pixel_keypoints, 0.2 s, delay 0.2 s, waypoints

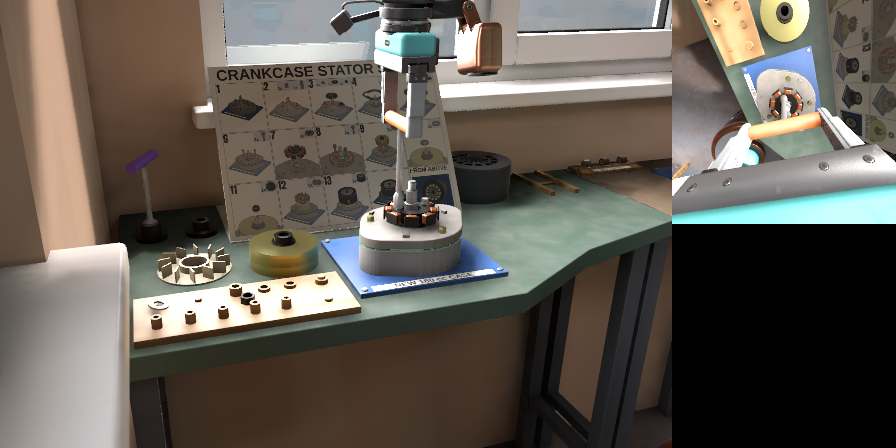R 91 -144 865, 0 93 36, -25 -35 90, 89. Base. Camera 396, -1 -93 -36

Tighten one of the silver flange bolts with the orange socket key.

R566202497560346501568326492 B500500500
